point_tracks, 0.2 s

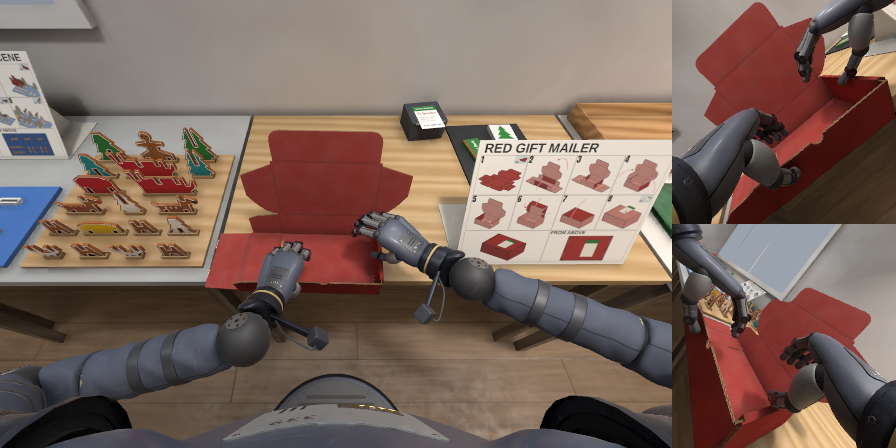R 66 42 625, -48 9 87, -60 -76 -25, 51, tips 15 14 124, 21 80 125, 4 80 125, -13 80 122, -27 83 109. L -76 105 617, 10 19 98, -21 96 -17, 52, tips 15 -13 124, 21 -80 125, 4 -80 125, -12 -81 121, -27 -83 109. Base. Head 0 56. Camera 1448, 0 -57 -82
0: (402.8, 240.1, 0.520)
1: (374.6, 254.4, 0.633)
2: (355.7, 230.1, 0.616)
3: (0.015, 0.014, 0.124)
4: (0.021, 0.080, 0.125)
5: (0.004, 0.080, 0.125)
6: (-0.013, 0.080, 0.122)
7: (-0.027, 0.083, 0.109)
10: (285.0, 269.8, 0.500)
11: (296.0, 288.3, 0.611)
12: (303.6, 255.0, 0.623)
13: (0.015, -0.013, 0.124)
14: (0.021, -0.080, 0.125)
15: (0.004, -0.080, 0.125)
16: (-0.012, -0.081, 0.121)
17: (-0.027, -0.083, 0.109)
base: (0.000, 0.000, 0.000)
head: (0.000, 0.969)

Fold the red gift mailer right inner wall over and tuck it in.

0: (386.9, 238.9, 0.525)
1: (364.9, 256.1, 0.638)
2: (346.5, 230.4, 0.628)
3: (0.015, 0.013, 0.124)
10: (285.4, 269.3, 0.500)
11: (296.3, 287.8, 0.611)
12: (303.9, 254.7, 0.624)
13: (0.014, -0.013, 0.124)
15: (0.004, -0.081, 0.125)
